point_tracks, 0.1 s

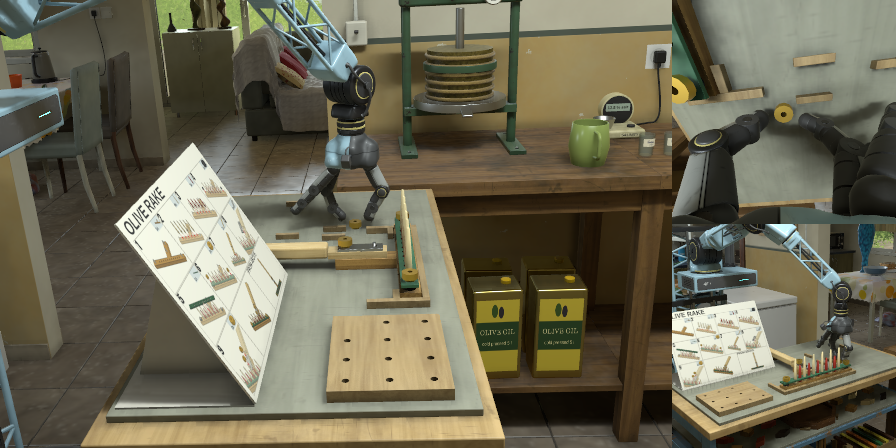R 41 -28 1574, 5 94 34, -98 -3 21, 39, tips 0 -32 176, 30 124 157, 0 30 178, -30 122 159. Base. Camera 565, -5 -94 -34
0: (351.5, 157.1, 1.533)
1: (367.0, 210.7, 1.568)
2: (340.6, 210.1, 1.580)
3: (0.000, -0.032, 0.176)
4: (0.030, 0.124, 0.157)
5: (0.000, 0.030, 0.178)
6: (-0.030, 0.122, 0.159)
base: (0.000, 0.000, 0.000)

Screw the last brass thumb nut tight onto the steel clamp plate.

0: (351.3, 163.3, 1.537)
1: (367.0, 216.4, 1.572)
2: (340.6, 215.9, 1.584)
6: (-0.030, 0.125, 0.157)
